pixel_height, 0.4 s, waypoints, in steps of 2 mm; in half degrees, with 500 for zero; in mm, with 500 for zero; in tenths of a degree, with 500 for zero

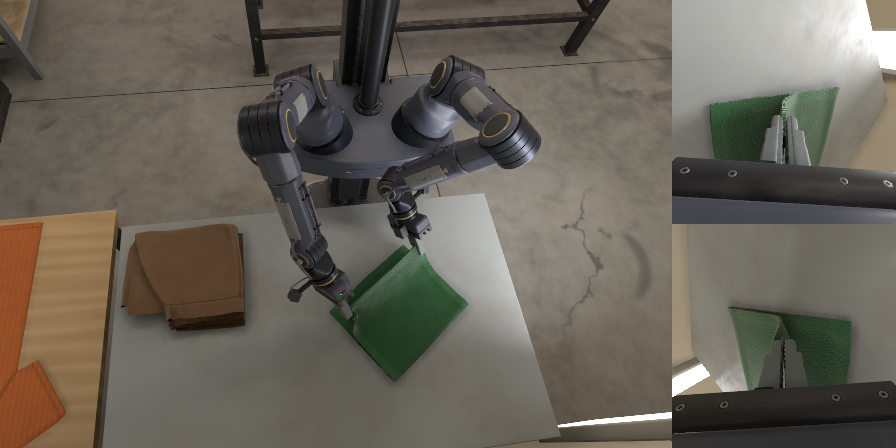R 72 1118 305, 42 79 -44, -54 61 58, 3. L 276 1122 486, 42 79 -44, 55 -61 -58, 3. Base. Camera 1998, 4 89 45, 100 -4 0

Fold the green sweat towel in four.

R337309420501500501498 L410248420501500500499 B500500500
